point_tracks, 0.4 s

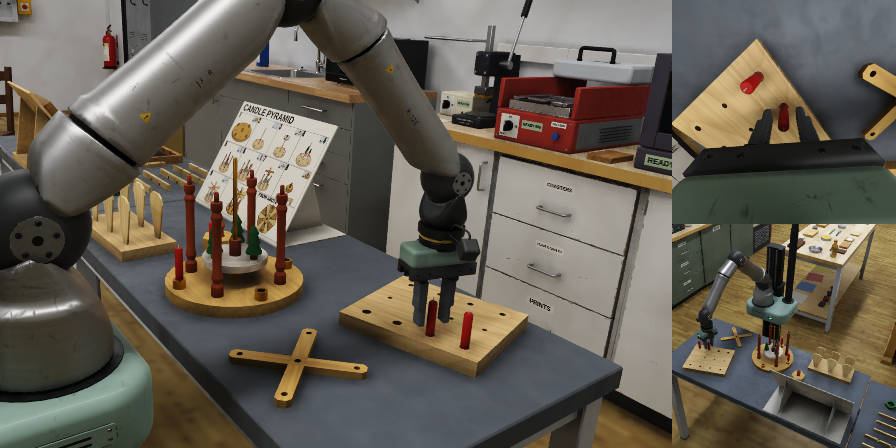R 149 143 985, -5 94 32, -93 7 -36, 33. Base. Camera 494, 5 -95 -31
0: (438.7, 242.7, 0.946)
1: (445.3, 312.3, 0.994)
2: (415.5, 316.6, 0.975)
base: (0.000, 0.000, 0.000)

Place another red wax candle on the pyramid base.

0: (439.0, 239.8, 0.944)
1: (436.4, 311.1, 0.986)
2: (425.2, 312.6, 0.979)
